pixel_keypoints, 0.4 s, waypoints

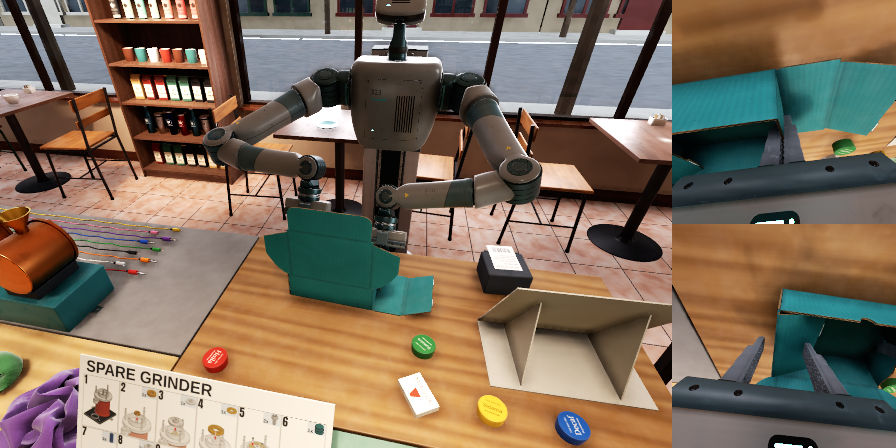R -96 91 1074, -10 98 18, 96 14 -23, 68. L 119 179 1040, -13 99 4, 96 14 -22, 2. Base. Camera 756, -1 -83 -56

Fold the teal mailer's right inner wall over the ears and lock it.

R474495532459550516479556521 L545531503542593503538592502 B500500500
